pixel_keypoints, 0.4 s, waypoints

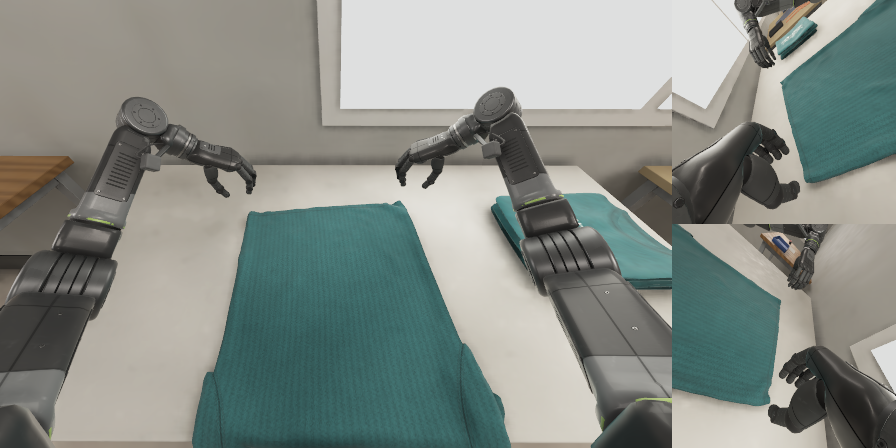R 208 -110 616, -4 62 78, -98 -17 8, 40, tips 15 19 124, 21 75 125, 4 74 125, -13 75 122, -27 77 109. L -254 -86 600, 4 62 79, -96 23 -13, 41, tips 15 -19 124, 21 -74 125, 4 -74 125, -13 -75 122, -28 -77 109. Base. Head 0 42. Camera 1307, 0 -66 -75

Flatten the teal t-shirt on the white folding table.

R574427634573473623555472616t500499500i500500500m500501500r499499501l500499500 L401444623404491610428485607t500500500i500499500m500500500r500500500l500500500 B500500500
